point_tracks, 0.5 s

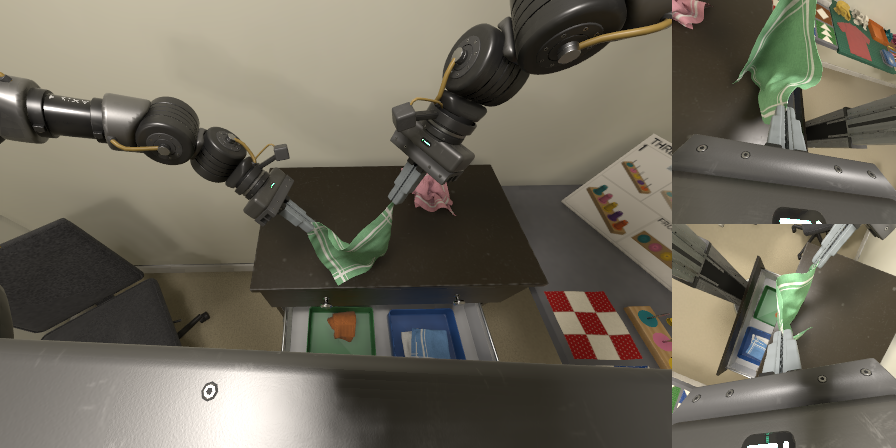R 108 -50 450, -35 67 66, -57 -71 41, 1. L -58 1 534, 72 59 37, -18 67 -72, 2. Base. Camera 1051, 0 -54 -84
0: (439.4, 132.6, 0.371)
1: (401.1, 198.3, 0.445)
2: (392.9, 190.2, 0.454)
10: (259.0, 186.5, 0.489)
11: (305.5, 227.2, 0.526)
12: (308.2, 220.1, 0.542)
base: (0.000, 0.000, 0.000)

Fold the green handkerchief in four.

0: (440.7, 150.7, 0.387)
1: (395.8, 208.2, 0.459)
2: (391.4, 199.9, 0.470)
10: (237.0, 175.9, 0.435)
11: (282.6, 223.4, 0.498)
12: (284.6, 216.1, 0.511)
